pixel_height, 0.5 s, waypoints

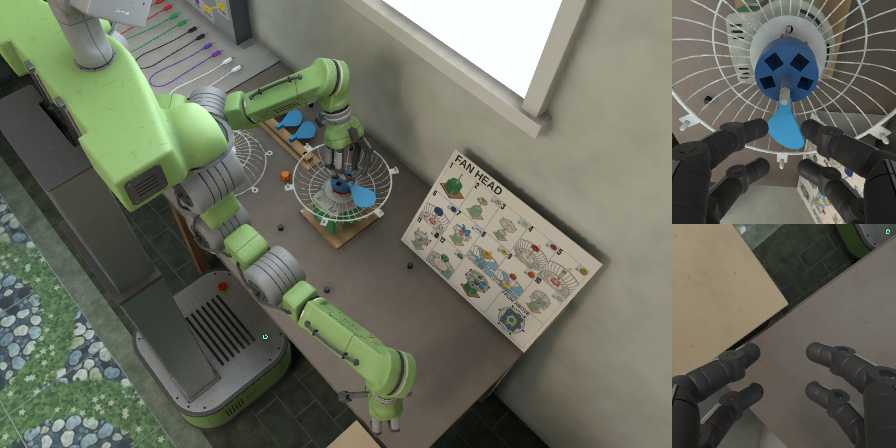R 96 1251 327, 0 100 1, -12 -1 99, 36, tips 19 -26 147, 18 26 146, -18 26 147, -18 -26 147. L 42 1127 863, 23 92 -32, 75 4 67, 25, tips 19 20 146, 18 -20 146, -18 -20 146, -18 20 147. Base. Camera 1350, 0 84 54, 100 0 0

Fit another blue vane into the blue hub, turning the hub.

R379408099500500500501t500500500i500500500m500500500r500501500 L333140240506449511501i500500500m500500500r500500500 B500500500
